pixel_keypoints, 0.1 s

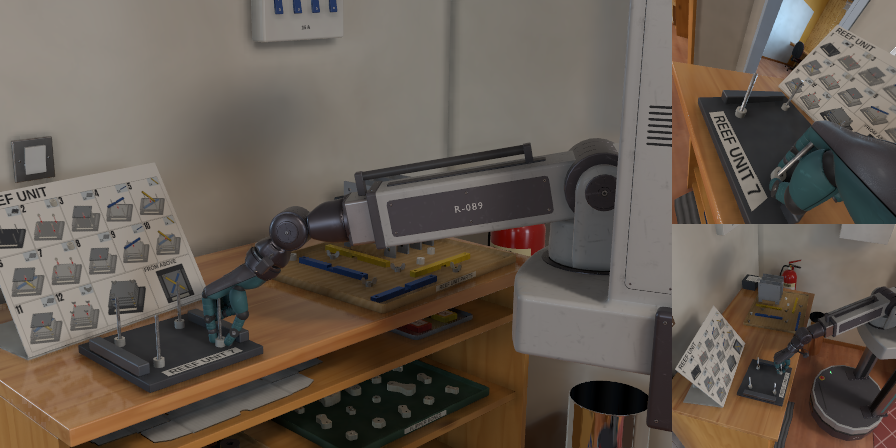R -198 196 1595, -7 99 13, -96 -10 27, 0, tips 16 35 122, 16 63 122, 7 33 70, -8 29 64, -17 30 57. Base. Camera 627, -1 -97 -25

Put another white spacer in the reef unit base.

R388565500392668499378665500t500499500i500501500m500500501r499500499l501500500 B500500500
